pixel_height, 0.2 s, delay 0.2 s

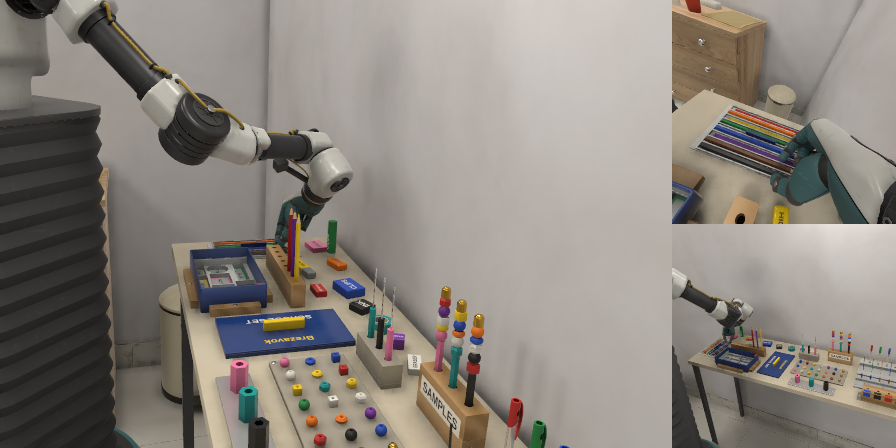R -100 456 1339, -34 93 -12, -26 3 97, 10, tips 15 29 124, 15 65 125, 6 44 71, -10 40 63, -22 39 56. Base. Camera 494, 2 29 96, 100 -5 0

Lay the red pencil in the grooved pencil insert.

R293222080491524463499t500500501i500500499m500499503r500500503l501500503 B500500500
